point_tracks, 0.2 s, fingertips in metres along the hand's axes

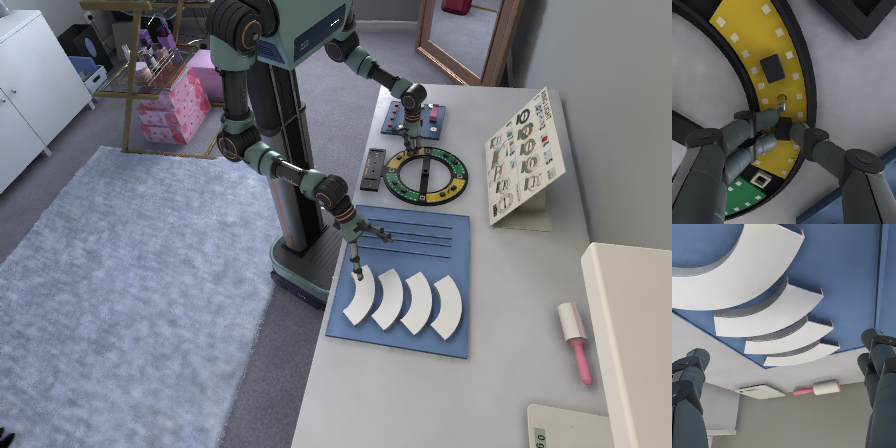R 108 92 1192, 52 75 41, 58 -66 48, 126, tips 0 -75 146, 12 74 147, -12 74 147. L 286 -288 1629, 7 65 76, -36 -69 62, 9, tips 0 13 145, 12 -13 147, -12 -13 146. Base. Camera 1121, -8 -63 -77
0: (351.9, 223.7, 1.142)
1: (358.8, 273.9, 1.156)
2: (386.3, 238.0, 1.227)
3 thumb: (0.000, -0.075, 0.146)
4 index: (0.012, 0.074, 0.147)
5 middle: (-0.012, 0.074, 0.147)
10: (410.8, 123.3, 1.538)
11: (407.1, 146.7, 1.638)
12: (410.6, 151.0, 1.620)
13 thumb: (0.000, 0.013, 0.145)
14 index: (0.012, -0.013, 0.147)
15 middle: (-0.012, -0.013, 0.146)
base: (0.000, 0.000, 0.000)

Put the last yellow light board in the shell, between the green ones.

0: (351.9, 223.6, 1.142)
1: (358.9, 273.8, 1.156)
2: (386.3, 238.0, 1.227)
10: (410.6, 123.6, 1.539)
11: (407.4, 147.6, 1.636)
12: (409.9, 150.6, 1.624)
13 thumb: (0.000, 0.006, 0.142)
14 index: (0.012, -0.007, 0.145)
15 middle: (-0.012, -0.007, 0.144)
